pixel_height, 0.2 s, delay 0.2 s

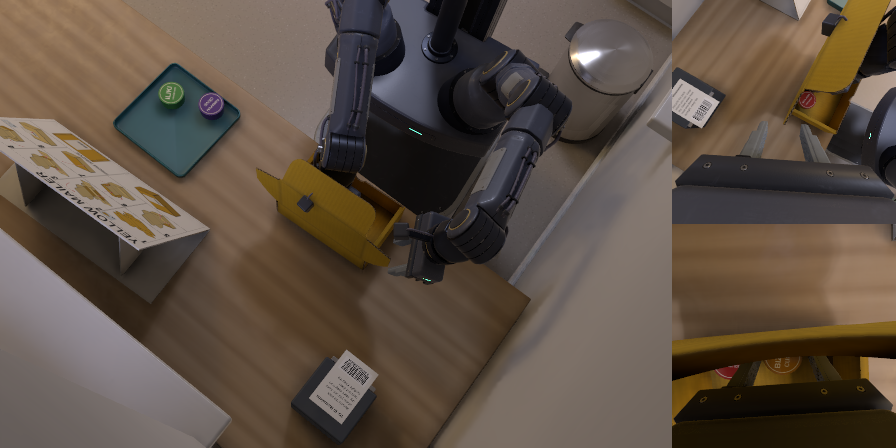R 47 1482 518, -15 97 -21, -81 0 58, 66. L 181 1304 383, -41 90 11, 21 -2 98, 46. Base. Camera 1513, 5 95 32, 100 -5 0

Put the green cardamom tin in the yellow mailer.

R323203075500500500506 L398255209 B500500500
